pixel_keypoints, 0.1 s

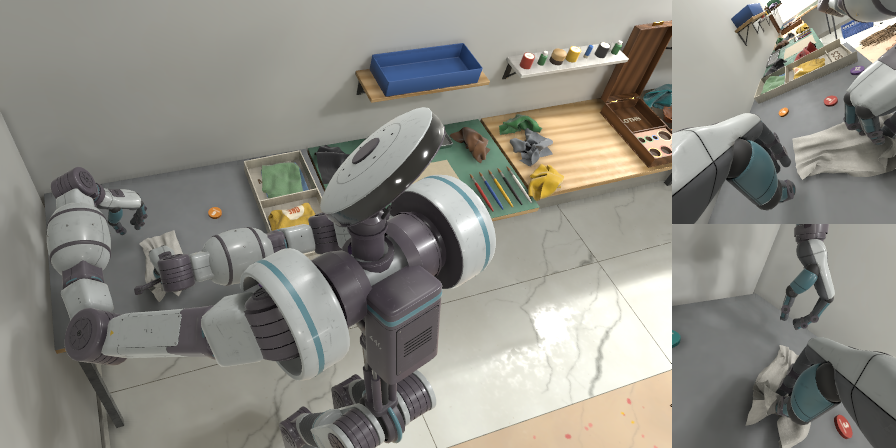R -500 159 1697, -15 55 82, -39 -80 47, 0, tips 20 46 154, 28 64 155, 6 63 154. L -615 7 1726, -15 64 75, -73 44 -52, 22, tips 21 -37 153, 30 -79 155, 6 -79 154. Base. Camera 1531, 10 -61 -78

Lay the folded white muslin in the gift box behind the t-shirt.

R325542489329573492327564492t505534486i501478490m501492496 L289462500286508499301496502t500500500i500500500m500500500 B500500500
